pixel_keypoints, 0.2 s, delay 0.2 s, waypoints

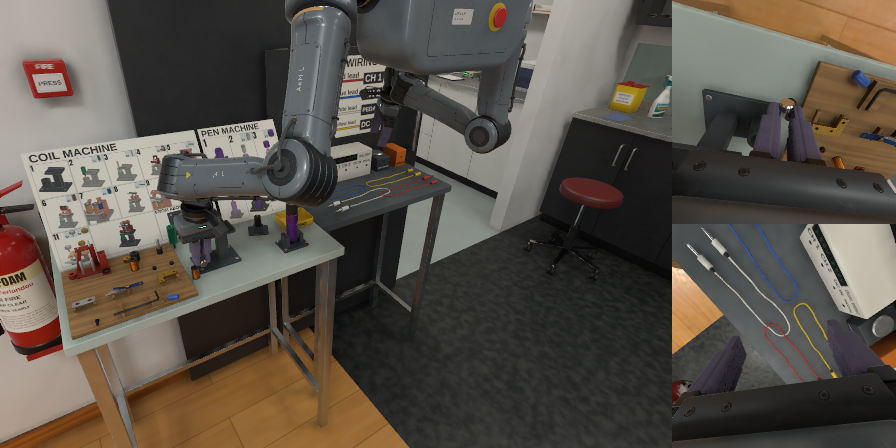R 146 -303 1343, -21 77 60, -17 -63 76, 94. L -329 82 953, -13 82 56, -78 26 -57, 14. Base. Camera 1523, 5 -86 -51

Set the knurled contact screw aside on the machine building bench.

R551318500 L379502503372566496376558494 B500500500
